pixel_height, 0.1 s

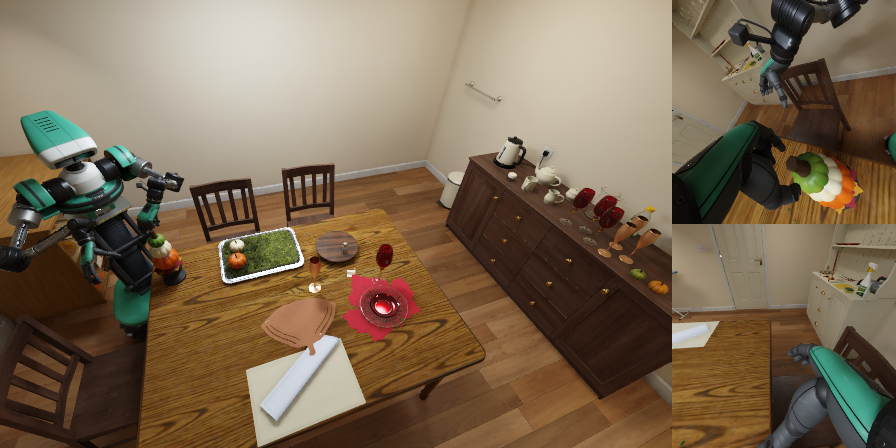R -927 1079 833, 58 82 -3, -5 0 -100, 96, tips 15 -23 117, 21 117 118, 4 117 119, -13 118 115, -28 115 95. L -829 1038 1044, -1 100 -1, 39 1 92, 33, tips 15 -13 124, 15 -81 125, 6 -43 74, -10 -40 66, -21 -39 59. Base. Camera 1414, 3 68 73, 100 -5 0

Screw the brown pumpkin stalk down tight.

R109267335t500500500i500500500m500500500r500500500l500500500 L150225387498485504506t500504500i500496500m500500500r500500499l500500500 B500500500
